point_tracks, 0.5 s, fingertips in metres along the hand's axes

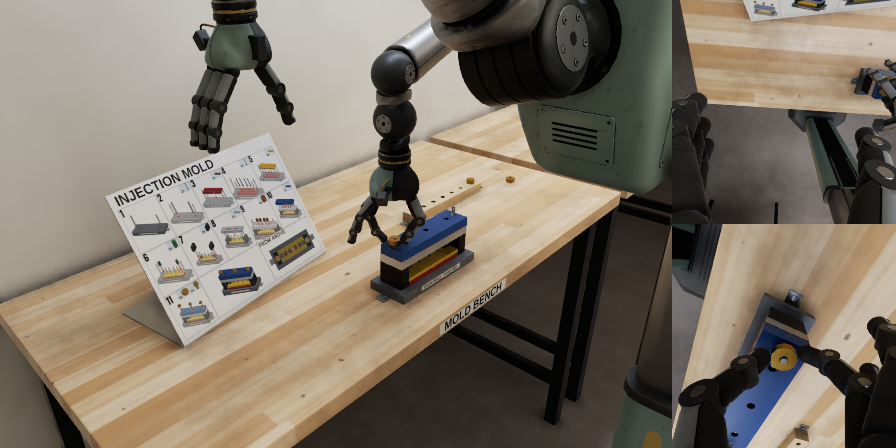R 113 23 1112, 4 89 45, -96 -9 26, 24, tips 0 -21 144, 23 78 144, 0 20 146, -23 79 144. L -129 -143 838, 4 89 45, 72 -33 60, 126, tips 0 76 145, 23 -74 147, 0 -74 147, -23 -74 147. Base. Camera 655, -4 -89 -45
0: (393.4, 177.4, 1.057)
1: (404.3, 235.8, 1.106)
2: (381.9, 233.7, 1.117)
3 thumb: (0.000, -0.021, 0.144)
4 index: (0.023, 0.078, 0.144)
5 middle: (0.000, 0.020, 0.146)
6 ring: (-0.023, 0.079, 0.144)
10: (237.4, 40.3, 0.784)
11: (285.7, 114.3, 0.882)
12: (203.8, 137.5, 0.794)
13 thumb: (0.000, 0.076, 0.145)
14 index: (0.023, -0.074, 0.147)
15 middle: (0.000, -0.074, 0.147)
16 ring: (-0.023, -0.074, 0.147)
base: (0.000, 0.000, 0.000)

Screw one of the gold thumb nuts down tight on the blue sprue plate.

0: (393.9, 177.3, 1.061)
1: (406.0, 235.8, 1.108)
2: (380.9, 233.7, 1.120)
3 thumb: (0.000, -0.024, 0.145)
4 index: (0.023, 0.096, 0.134)
5 middle: (0.000, 0.023, 0.146)
6 ring: (-0.023, 0.099, 0.133)
10: (237.5, 40.2, 0.784)
11: (285.8, 114.3, 0.882)
12: (203.9, 137.4, 0.794)
